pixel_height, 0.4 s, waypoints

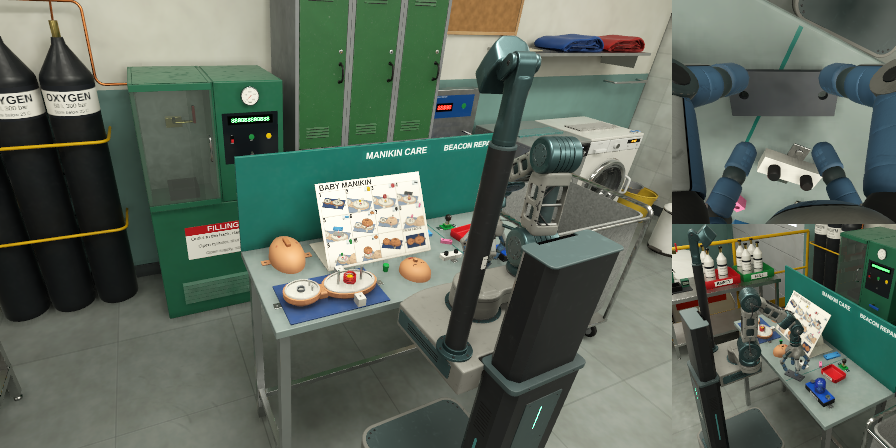R 548 777 1264, -1 100 0, -100 -1 -6, 79, tips 0 -49 158, 49 0 157, 0 49 157, -49 0 157. Base. Camera 836, 2 47 88, 100 -5 0

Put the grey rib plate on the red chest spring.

R478263018501501499501t500500500i500500500m500500500r499500500 B500500500
